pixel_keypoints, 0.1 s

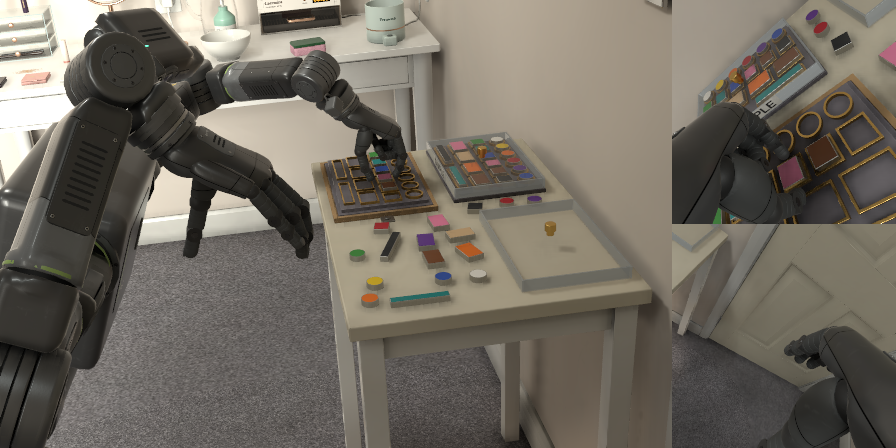R -95 20 940, 8 90 44, 100 -8 -1, 96, tips 15 -12 123, 21 106 124, 4 106 125, -13 107 122, -28 104 102. L 88 -96 1658, 10 89 44, -99 14 -6, 19, tips 15 -23 124, 15 -71 125, 7 -43 74, -10 -40 66, -21 -39 59. Base. Camera 684, -8 -90 -44

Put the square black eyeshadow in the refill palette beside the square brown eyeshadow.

R395367500 L545324494538418495561414494t500500500i500500500m500500500r500500500l500500500 B500500500
